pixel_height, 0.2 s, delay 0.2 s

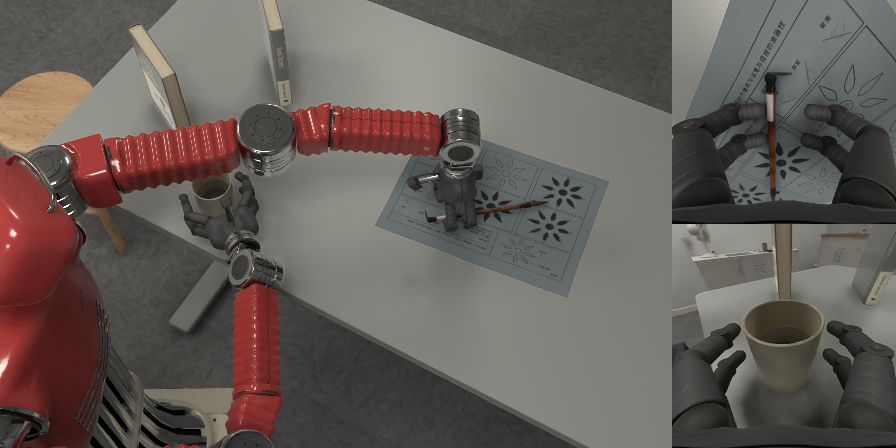R -278 1267 874, -42 26 87, 90 0 43, 96, tips 18 -56 147, 18 56 147, -18 56 147, -18 -56 147. L 182 1317 859, 3 100 1, -17 0 99, 38, tips 18 27 131, 18 -27 130, -18 -27 131, -18 27 131. Camera 1319, -3 84 54, 100 3 0

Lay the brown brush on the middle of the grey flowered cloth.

R219202078500500500501t500501500i500500500m500500500r500500500 L446200039500500500501i500500500m500500500r500499500
